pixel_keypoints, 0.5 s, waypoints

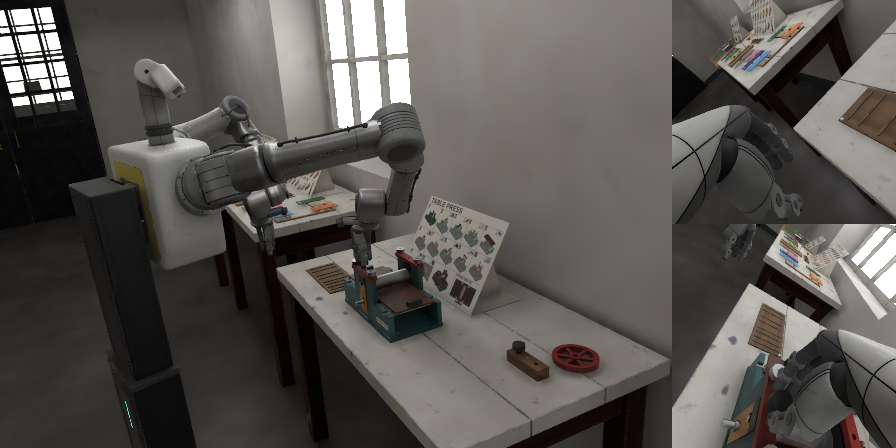R 77 107 1578, 9 94 32, -15 -30 94, 23, tips 15 30 134, 25 67 135, 6 70 135, -11 65 131. L -232 89 1869, 11 94 31, 13 30 -95, 38, tips 14 -24 134, 25 -78 136, 6 -78 136, -11 -78 131. Base. Camera 794, -11 -95 -31

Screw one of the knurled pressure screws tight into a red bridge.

R521494501525553506525548497t501527490i498489496m500492497r500500500 L429488501434541499434531504t500501500i500500500m500499499r500499500 B500500500
